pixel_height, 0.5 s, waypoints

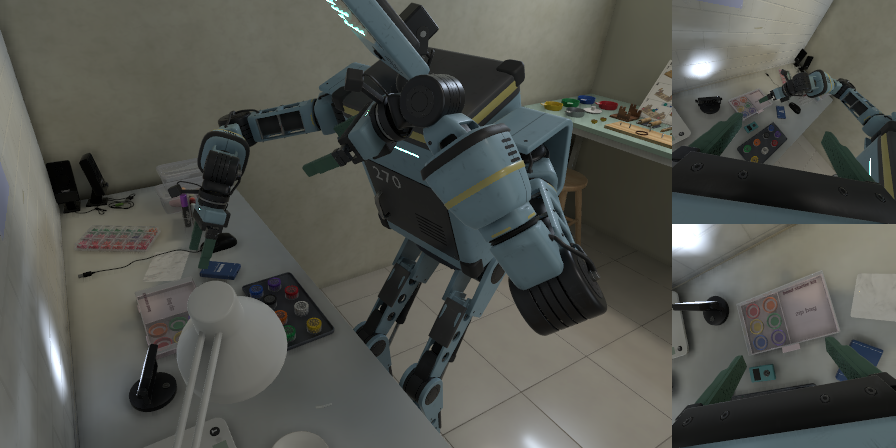R -316 611 907, -29 91 -31, -43 17 89, 110. L -12 284 741, -70 52 48, 41 -25 88, 110. Base. Camera 763, 0 50 86, 100 -1 0

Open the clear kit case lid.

R203262125512498509500 L327147480500500500500 B500500500
